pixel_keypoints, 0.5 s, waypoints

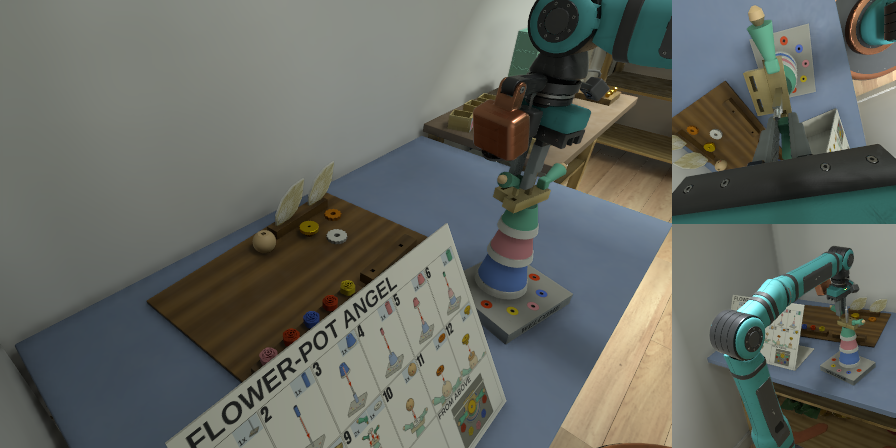R 285 -72 664, -5 83 55, 54 49 -68, 14. Base. Camera 586, 1 -81 -58

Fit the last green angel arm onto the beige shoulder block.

R707323510676432504688441514 B500500500
